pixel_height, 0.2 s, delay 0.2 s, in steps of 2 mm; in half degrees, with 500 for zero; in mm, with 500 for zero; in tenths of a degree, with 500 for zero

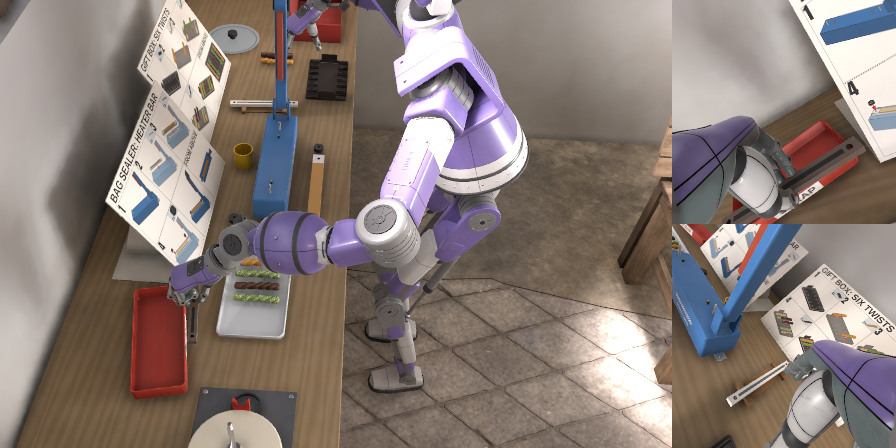R -63 1114 1697, 0 100 0, -89 0 -45, 96, tips 15 -12 123, 21 106 124, 4 106 125, -13 107 122. L -258 1159 849, -6 100 -1, 99 6 12, 13, tips 15 -30 124, 24 -58 125, 6 -58 125, -10 -43 56. Base. Camera 2032, 3 74 68, 100 -4 0

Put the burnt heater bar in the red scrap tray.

R300051459 L162311430498496507488t503482494i498509497m500508497r500500500 B500500500
